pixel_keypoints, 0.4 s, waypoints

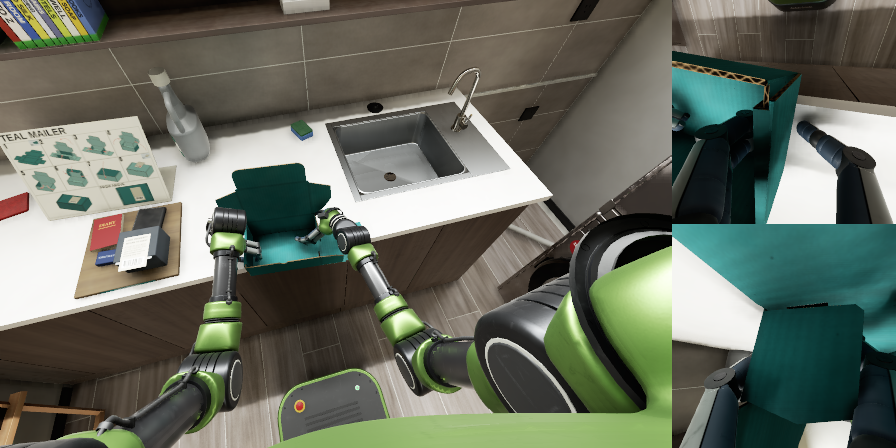R -104 2 957, -75 9 65, -21 91 -37, 54, tips 0 -16 147, 12 54 147, -12 56 146. L -276 107 901, 25 40 88, -94 30 13, 27, tips 0 23 145, 12 -21 147, -12 -21 147. Base. Camera 1742, 0 -55 -83

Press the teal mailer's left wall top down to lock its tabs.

R495499508471492506467515514t500505498i500498501m500500500 L380515458401538463416529454t500500499i500499500m500500500 B500500500
